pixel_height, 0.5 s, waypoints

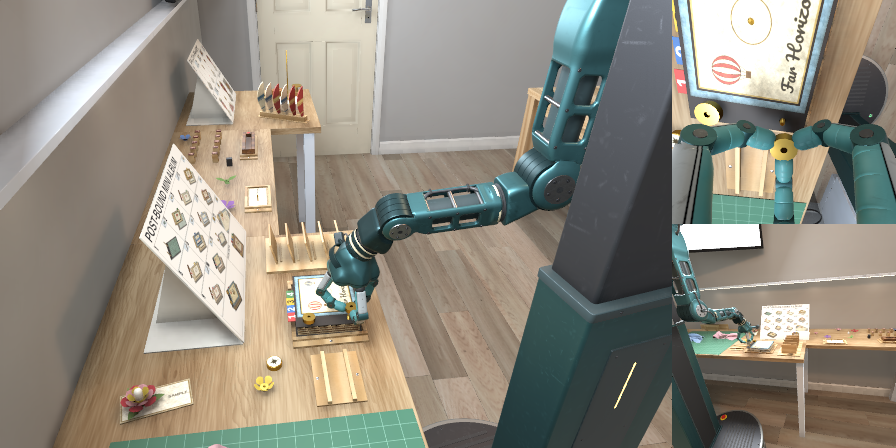R 39 658 751, 0 100 0, 97 0 -23, 19, tips 0 -18 135, 16 9 134, -15 9 135. Base. Camera 709, 1 52 86, 100 -1 0

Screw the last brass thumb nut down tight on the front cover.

R348317029500497501485t500508495i493490494m507490493 B500500500
